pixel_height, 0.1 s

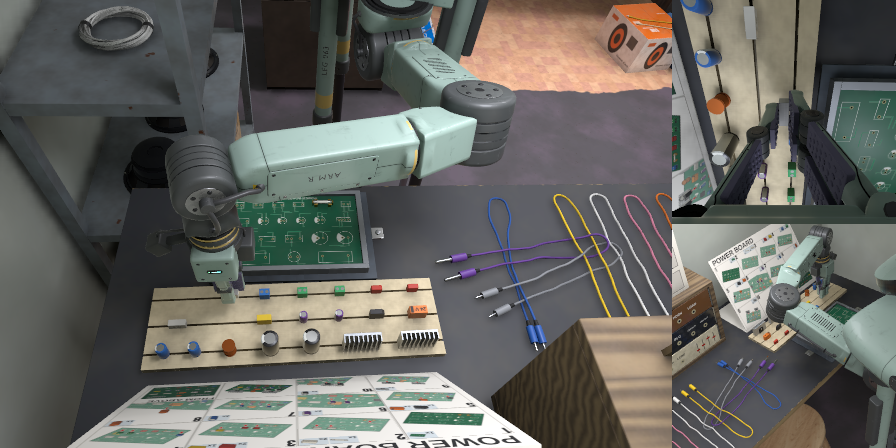R -120 631 333, 0 100 -1, -8 1 100, 9. Base. Camera 694, 5 81 59, 100 -6 0

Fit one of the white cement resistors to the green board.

R242261065502501500491 B500500500
